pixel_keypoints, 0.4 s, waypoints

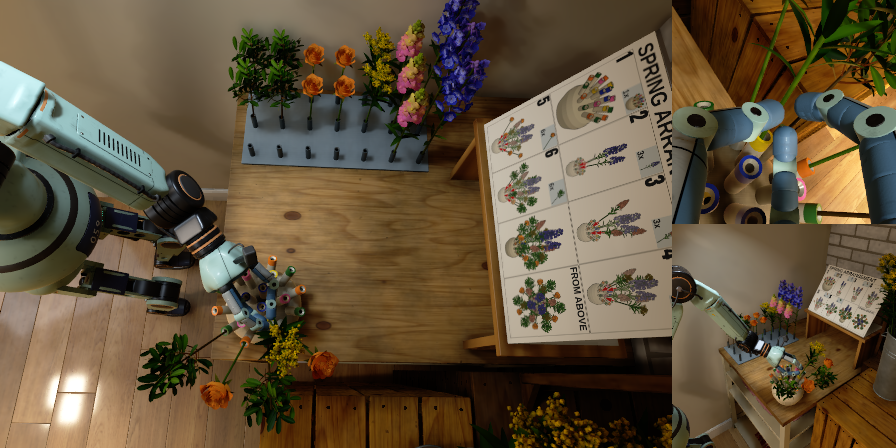R -122 162 741, 56 80 20, -78 59 -18, 13, tips 0 -9 143, 14 9 147, -15 10 147. Base. Camera 955, 4 -32 -95

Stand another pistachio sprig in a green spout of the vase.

R373450573428509565412530561t500493503i501500500m501499500 B500500500
